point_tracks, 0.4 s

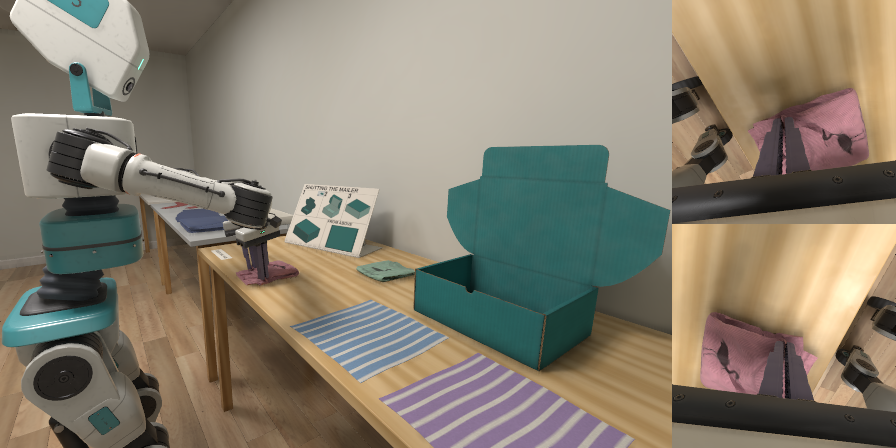R -234 162 1096, 3 94 34, -70 26 -66, 4. L -294 144 1190, 15 97 17, 92 -20 34, 5. Base. Camera 405, 0 -98 -20
0: (258.1, 238.8, 1.055)
1: (265.3, 272.1, 1.104)
2: (258.9, 274.8, 1.088)
10: (244.0, 230.8, 1.170)
11: (254.2, 263.4, 1.194)
12: (246.9, 265.1, 1.186)
base: (0.000, 0.000, 0.000)

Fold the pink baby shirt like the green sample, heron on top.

0: (258.5, 238.4, 1.056)
1: (265.1, 271.9, 1.103)
2: (259.8, 274.1, 1.090)
10: (244.2, 230.2, 1.170)
11: (254.7, 262.8, 1.195)
12: (246.9, 264.6, 1.186)
